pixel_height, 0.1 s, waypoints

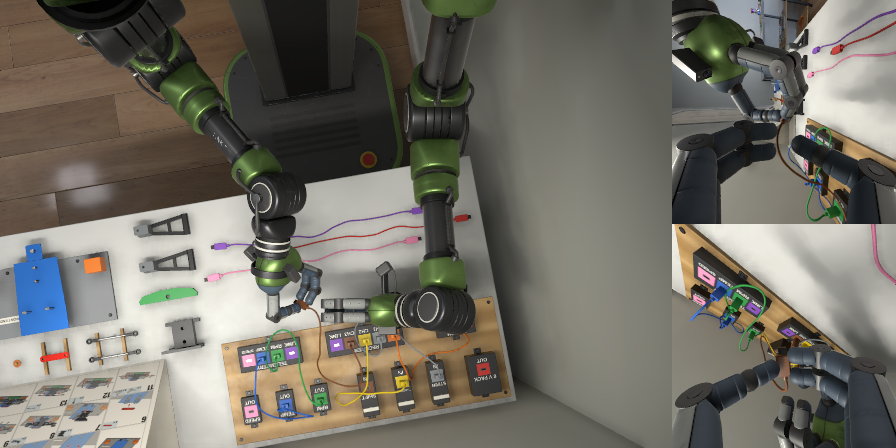R -56 1279 -51, 35 72 -60, 58 33 74, 8, tips 0 -13 128, 12 12 130, -12 12 130. L -19 1261 -58, -97 26 -1, 26 97 -4, 13, tips 0 16 129, 12 -15 130, -12 -14 130. Base. Camera 1401, 0 100 8, 100 0 0

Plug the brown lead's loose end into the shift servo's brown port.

R302305122501499500492t500507497i500495497m500495497 L317309136499499500501t500500500i500500500m500500500 B500501500
